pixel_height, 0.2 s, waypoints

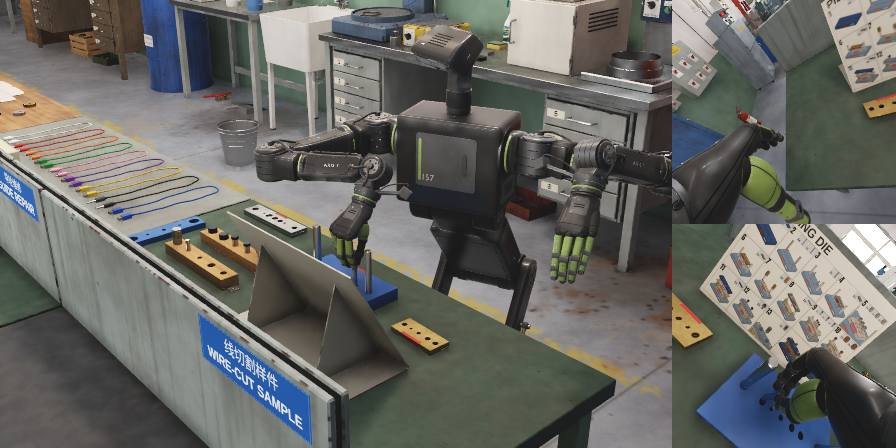R 18 843 1677, 0 100 0, -67 0 -74, 3, tips 15 36 124, 24 54 125, 6 54 125, -10 43 56, -22 42 51. L 438 729 1423, 0 100 0, 48 0 87, 96, tips 15 12 123, 21 -106 124, 4 -106 125, -13 -107 122, -28 -104 102. Base. Camera 939, -1 41 91, 100 3 0

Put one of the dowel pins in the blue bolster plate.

R354263091502500503497t501509497i499494498m500495498r500500500l501499501 L564262210500501500500
